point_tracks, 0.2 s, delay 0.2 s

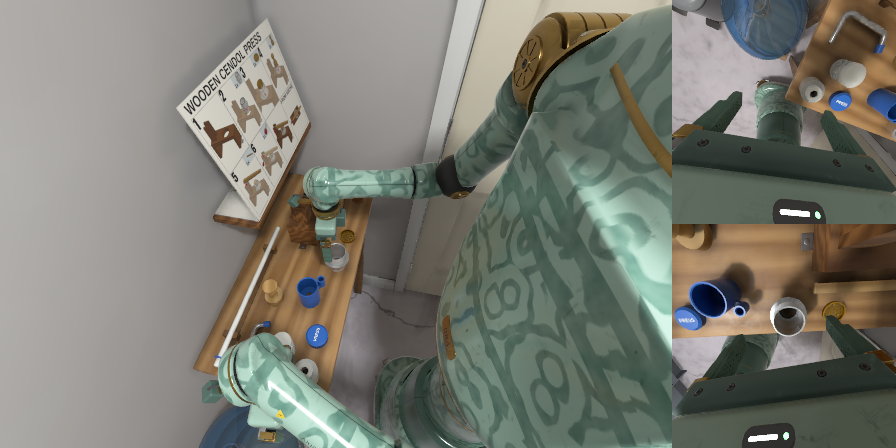R -17 43 842, 5 62 78, 7 -78 62, 110. L -97 321 570, 5 62 78, 7 -78 62, 110. Base. Camera 1620, -5 -62 -78
0: (325.7, 209.8, 0.748)
1: (326.8, 258.9, 0.802)
2: (330.6, 220.2, 0.882)
10: (268.6, 382.1, 0.476)
11: (288.2, 359.3, 0.610)
12: (275.9, 439.1, 0.530)
base: (0.000, 0.000, 0.000)

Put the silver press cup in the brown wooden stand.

0: (334.3, 212.5, 0.753)
1: (329.7, 255.8, 0.817)
2: (333.6, 225.7, 0.879)
10: (268.6, 382.1, 0.477)
11: (288.2, 359.3, 0.611)
12: (276.0, 439.0, 0.530)
